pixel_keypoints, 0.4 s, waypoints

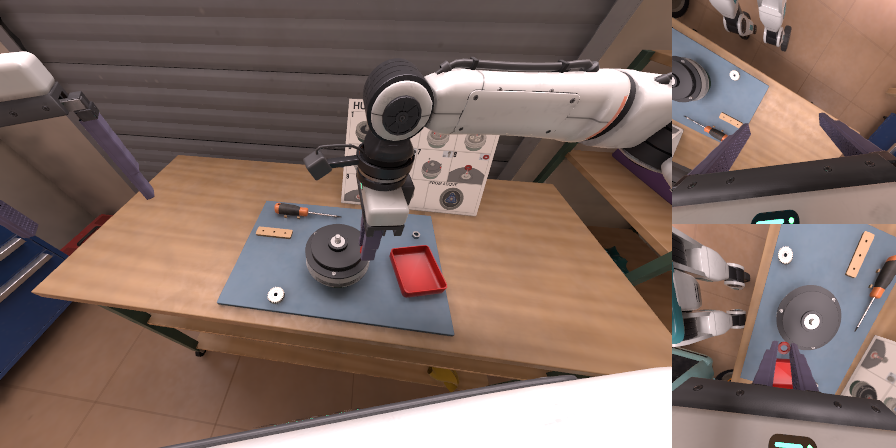R 58 44 423, -1 65 76, -5 -76 65, 22. L -347 -26 315, 0 65 76, -85 40 -35, 128. Base. Head -8 49. Camera 510, 0 -66 -75

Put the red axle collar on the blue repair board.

R557541620547601600544577587 L156344505185502503314445503 B500500500 E501500
